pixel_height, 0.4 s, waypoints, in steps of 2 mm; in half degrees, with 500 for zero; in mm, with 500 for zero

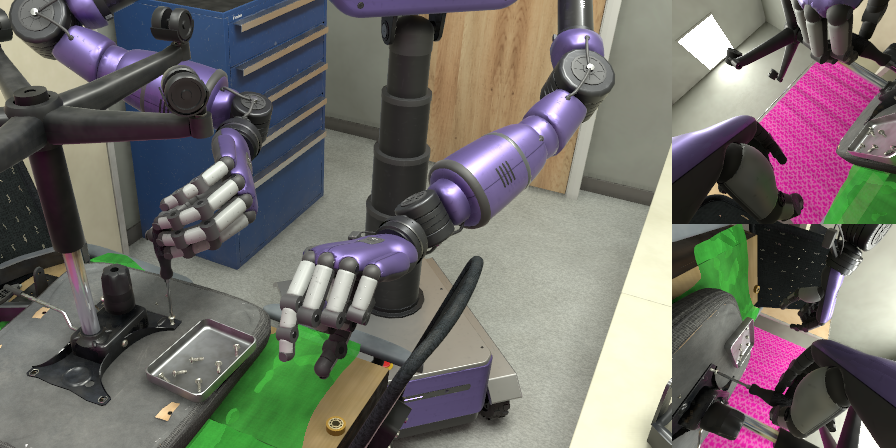R -275 688 1078, -73 27 -63, 64 -5 -77, 26, tips 26 55 218, 37 107 219, 7 108 219, -21 102 213, -48 106 191. L -25 759 866, -33 66 -68, 53 72 44, 45, tips 27 -33 218, 27 -131 220, 11 -76 130, -17 -70 116, -37 -68 104. Camera 1605, 1 52 86, 100 -2 0

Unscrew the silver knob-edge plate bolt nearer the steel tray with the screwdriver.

R164238458501469500485t504527492i499480493m501493497 L307353423t500500500i500500500m500500500r500499500l500500500
